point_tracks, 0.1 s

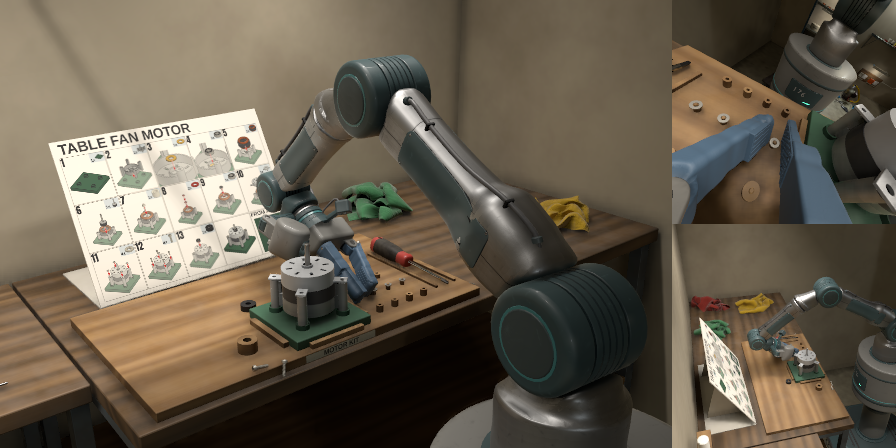R 40 113 1254, 54 72 -44, -71 12 -69, 15. Base. Camera 579, -2 -94 -35
0: (320.2, 238.6, 1.306)
1: (366.0, 289.1, 1.266)
2: (351.6, 292.9, 1.242)
base: (0.000, 0.000, 0.000)

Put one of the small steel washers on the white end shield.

0: (320.7, 239.2, 1.307)
1: (365.6, 289.8, 1.265)
2: (353.8, 292.9, 1.245)
